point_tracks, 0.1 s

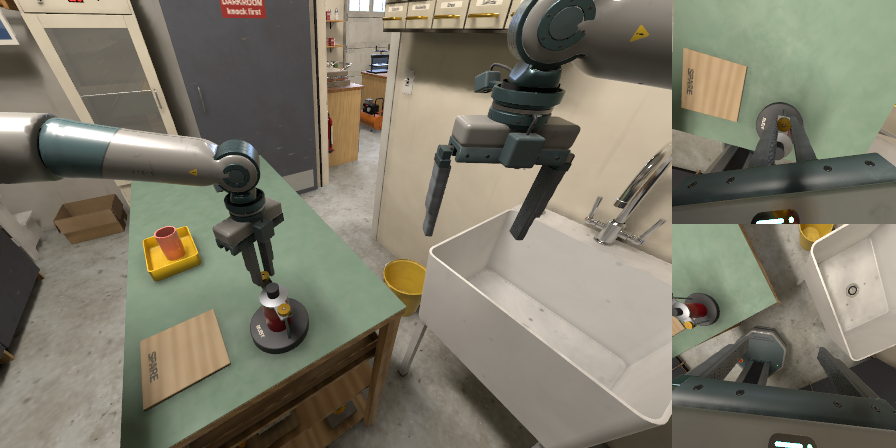R 218 7 417, 0 80 60, 100 4 -6, 128. L -162 113 585, 0 80 60, 54 -50 67, 24. Base. Camera 1436, 0 -80 -60
0: (500.7, 154.9, 0.346)
1: (424.9, 225.1, 0.422)
2: (520.6, 229.2, 0.413)
10: (252.1, 231.4, 0.513)
11: (269.3, 267.6, 0.600)
12: (254.8, 280.0, 0.570)
base: (0.000, 0.000, 0.000)

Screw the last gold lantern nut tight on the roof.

0: (500.6, 155.0, 0.346)
1: (424.9, 225.2, 0.422)
2: (520.4, 229.3, 0.413)
10: (252.3, 231.3, 0.513)
11: (270.6, 271.2, 0.590)
12: (253.8, 275.9, 0.579)
